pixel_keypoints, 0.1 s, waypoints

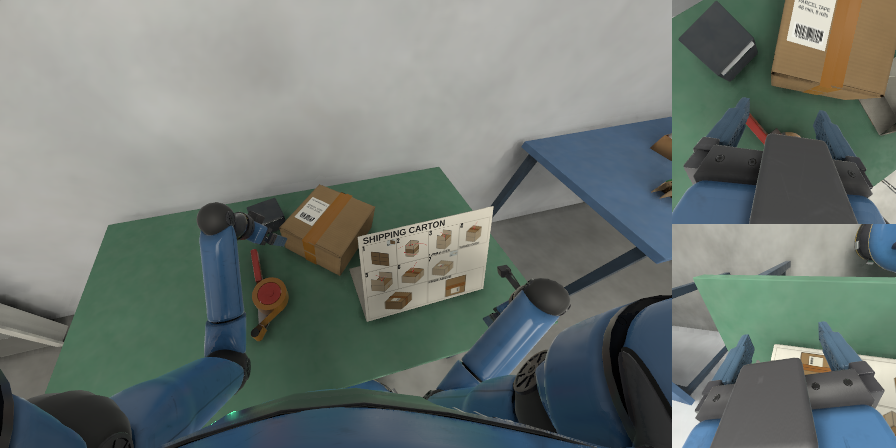R 477 253 707, 21 46 86, -89 46 -3, 94. L -204 33 757, 26 19 95, 88 37 -31, 94. Base. Camera 818, 0 -61 -79

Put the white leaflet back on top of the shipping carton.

R685620501683617501649645500 L407506503445527505416505502 B500500499
